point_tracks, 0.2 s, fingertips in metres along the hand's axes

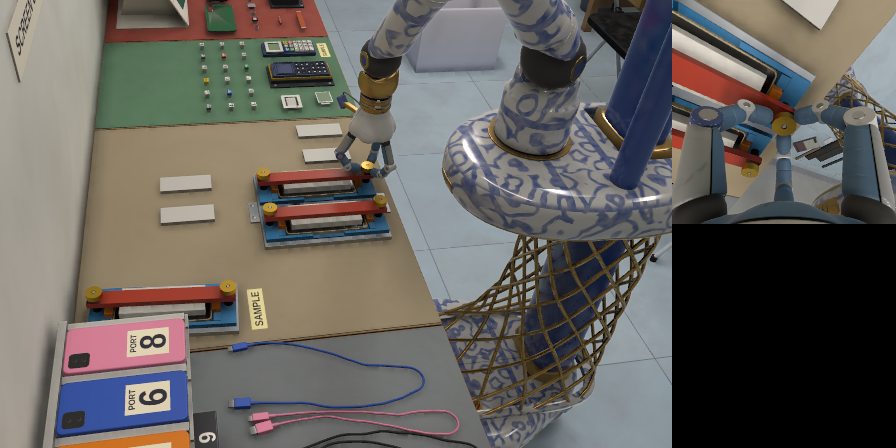R 63 -108 1412, -7 75 66, 98 -7 18, 26, tips 0 -22 133, 18 11 133, -18 10 133. Base. Camera 892, 7 -75 -66
0: (372.4, 118.6, 1.333)
1: (355.0, 169.8, 1.408)
2: (377.4, 168.5, 1.416)
3 thumb: (0.000, -0.022, 0.133)
4 index: (0.018, 0.011, 0.133)
5 middle: (-0.018, 0.010, 0.133)
base: (0.000, 0.000, 0.000)

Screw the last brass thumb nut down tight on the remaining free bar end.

0: (372.8, 117.9, 1.333)
1: (356.4, 173.2, 1.398)
2: (377.0, 163.9, 1.426)
3 thumb: (0.000, -0.025, 0.133)
4 index: (0.022, 0.013, 0.132)
5 middle: (-0.022, 0.013, 0.133)
